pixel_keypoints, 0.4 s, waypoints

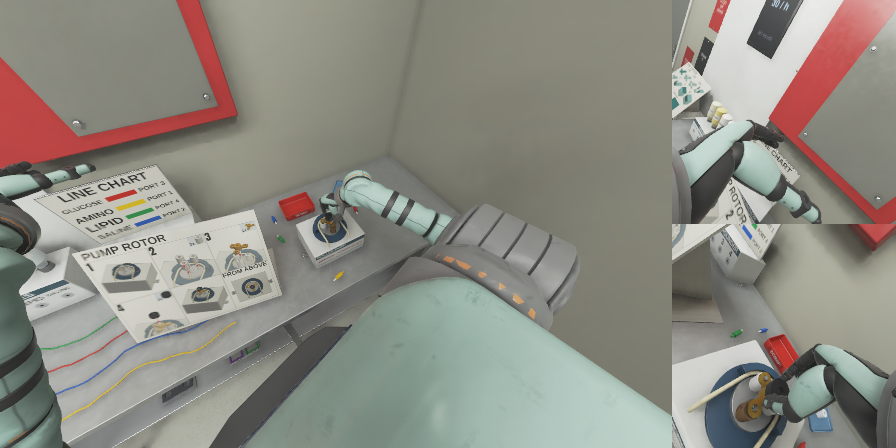R -23 -26 744, -1 62 78, -72 -54 42, 11, tips 16 22 104, 12 56 105, 6 37 54. L -397 -77 316, 9 -63 77, 99 1 -11, 81, tips 13 10 103, 18 -89 104, 3 -89 105. Base. Head -45 52. Camera 724, 0 -62 -79

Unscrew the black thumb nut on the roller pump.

R492447500499487506487485494t500499500i500501500m500500501 L117496501 B500500500 E500500
